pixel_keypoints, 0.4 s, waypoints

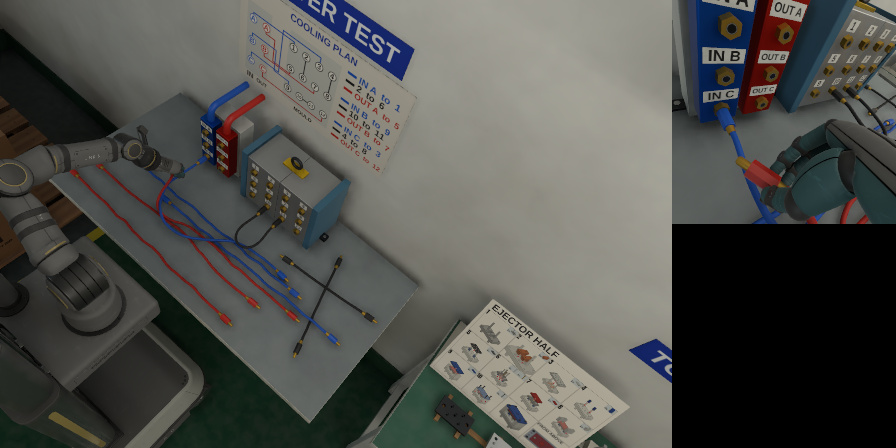R -505 -164 1515, -25 15 96, 94 27 20, 10, tips 13 28 104, 18 52 105, 3 49 105. Base. Camera 1392, 19 -50 -84

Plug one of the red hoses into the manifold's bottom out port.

R356416516361426519365432515t502521492i499487495m501492496 B500500500
